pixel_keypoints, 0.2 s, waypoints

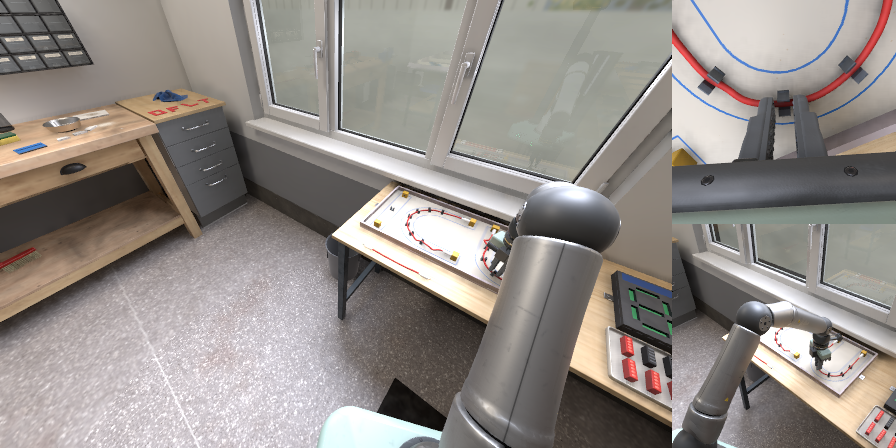R 515 148 767, 0 74 67, 48 59 -65, 15. Base. Camera 658, 0 -74 -67

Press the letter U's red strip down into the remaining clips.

R676531507652563506662575506 B500500500
